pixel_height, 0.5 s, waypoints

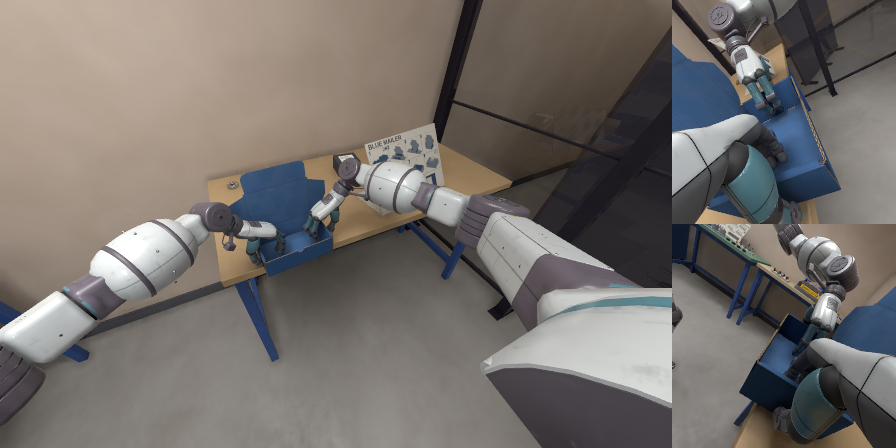R -49 632 652, -9 99 -5, -87 -10 -48, 23, tips 22 42 151, 30 85 154, 6 86 154. L -235 641 555, 0 100 0, -77 0 -64, 62, tips 22 -17 153, 30 -99 155, 6 -100 154. Base. Head -25 42. Camera 664, 0 67 75, 100 0 0

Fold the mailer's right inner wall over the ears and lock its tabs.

R323232029495501508482t501509498i499485497m500491498 L268257009497500503498t499500500i500505500m500498501 B500500500 E502499
